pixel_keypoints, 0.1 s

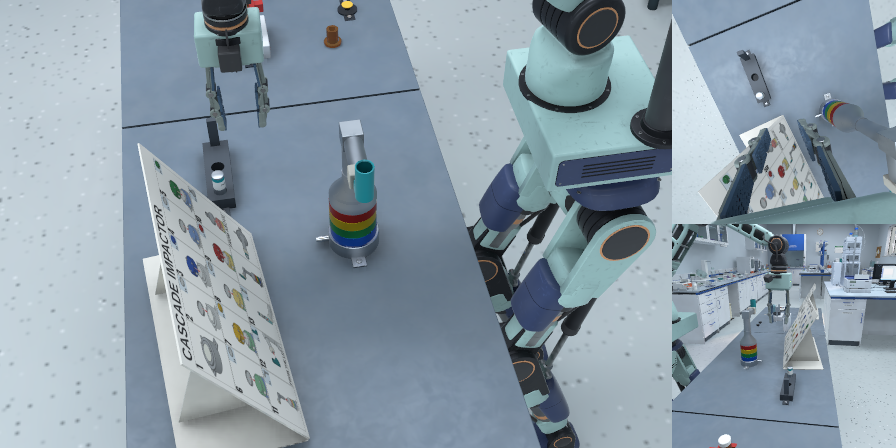R -150 -173 1521, 4 65 76, 100 -9 3, 50. Base. Camera 2068, -3 -67 -74

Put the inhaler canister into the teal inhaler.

R380258531368346529411341529 B500500500
